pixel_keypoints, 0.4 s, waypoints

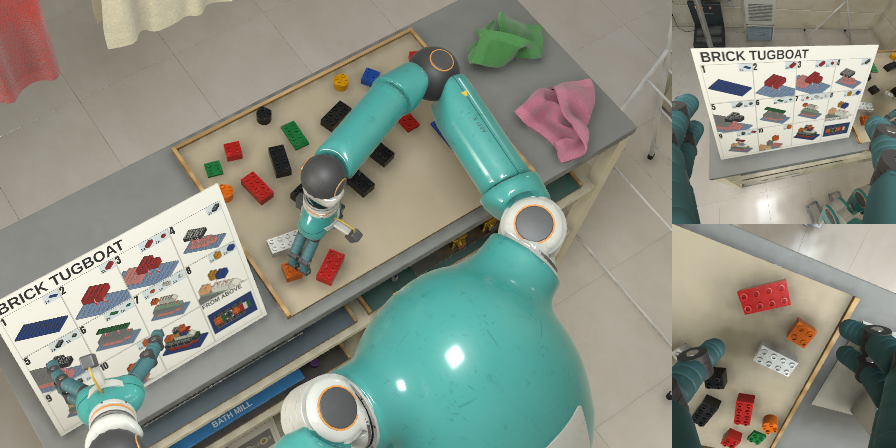R -33 37 1798, -6 48 88, -55 72 -43, 90, tips 0 -57 146, 12 51 147, -12 51 147. L -322 186 1411, -25 -41 88, 94 -33 11, 126, tips 0 75 145, 12 -74 147, -12 -74 147. Base. Camera 1720, 5 -48 -87

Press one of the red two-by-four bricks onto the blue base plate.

R495495530503511528481574530t500506500i500494500m500494500 L276768500 B500500500
